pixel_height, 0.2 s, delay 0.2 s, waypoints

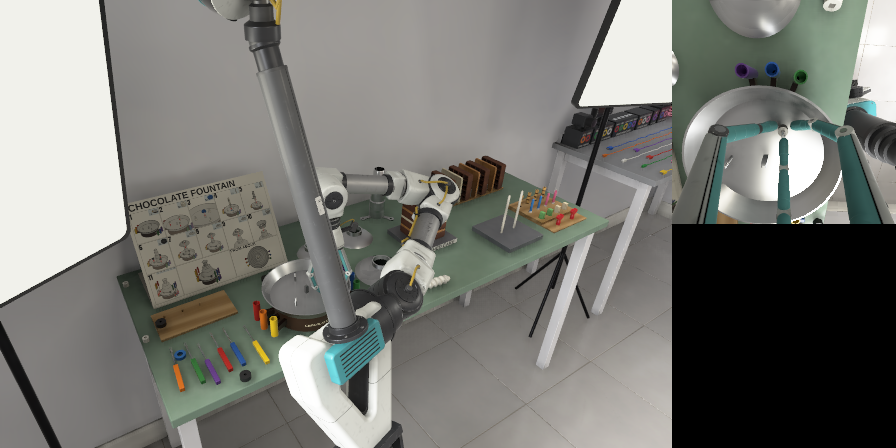R -14 832 1022, 0 100 0, 9 0 -100, 23, tips 0 -18 199, 16 9 199, -15 8 199. Base. Camera 907, 0 52 85, 100 -1 0

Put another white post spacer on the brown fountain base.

R319276115499502500501t500500500i500500500m501499500 B500500500
